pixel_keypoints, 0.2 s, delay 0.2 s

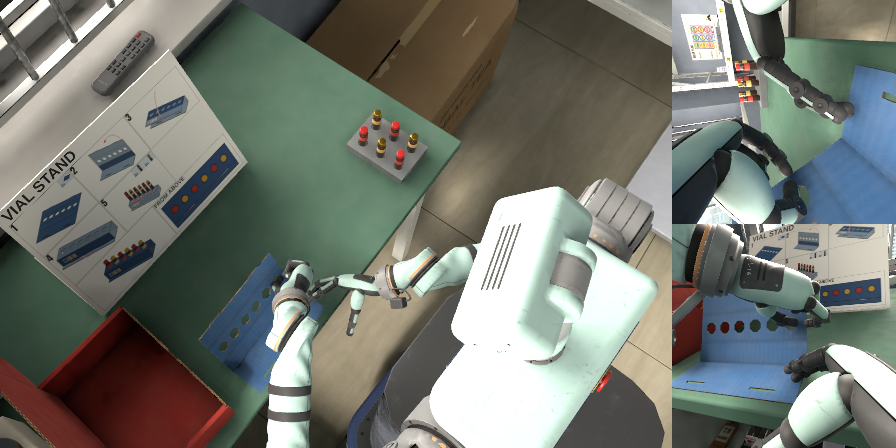R -11 172 1386, -53 80 28, -78 -59 20, 81, tips 13 -10 103, 18 89 104, 4 90 105. L -103 91 1379, -56 -15 82, -61 74 -28, 2, tips 15 -28 91, 17 -47 93, 5 -38 53. Base. Camera 1367, 1 -37 -93

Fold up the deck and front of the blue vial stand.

R526561505514659504473612506t500500500i500500500m487498499 L479591500429599492461542507t499537513i500460512m498458553 B500500500
